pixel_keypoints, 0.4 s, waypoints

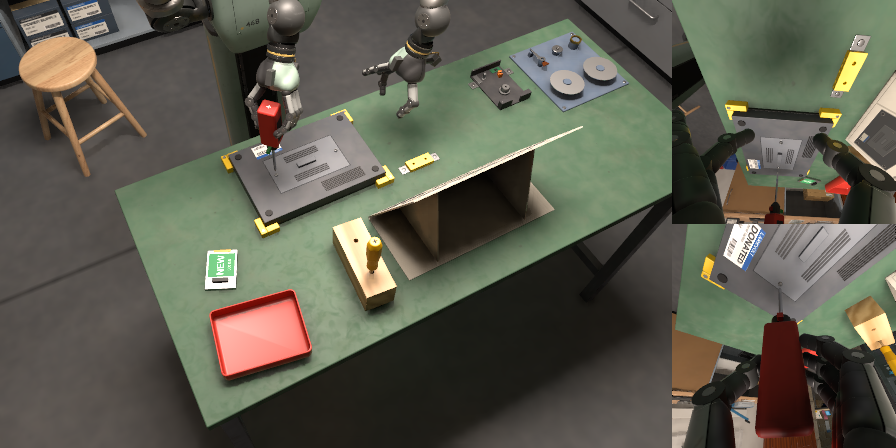R -144 -219 1282, -18 88 45, 95 28 -16, 36, tips 0 -28 144, 23 25 146, 0 25 146, -23 23 146. L 137 -301 1425, -31 63 71, 47 75 -47, 65, tips 0 42 141, 23 -103 129, 0 -41 142, -23 -103 129. Base. Camera 1183, 1 -53 -85

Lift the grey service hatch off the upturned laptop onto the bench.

R443278508427354506445360508t500523492i500487496m500487497r500490497 L574257500564336499545299501t500500500i500500500m500500501r500500500 B500500500
